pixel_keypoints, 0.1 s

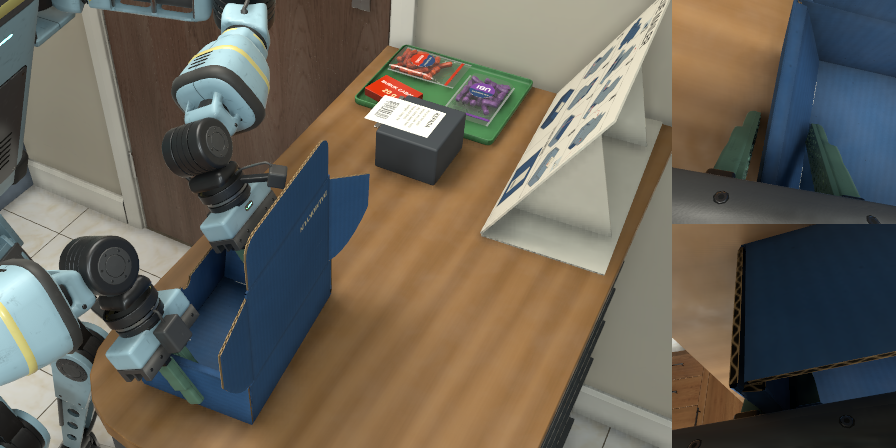R -175 207 1095, 47 77 44, 40 -63 67, 9. L -89 61 1243, 45 78 44, -42 62 -66, 42. Base. Camera 923, 0 -73 -68

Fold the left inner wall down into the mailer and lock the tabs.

R308647504357758506366736503 L397462502435570511444551493 B500500500
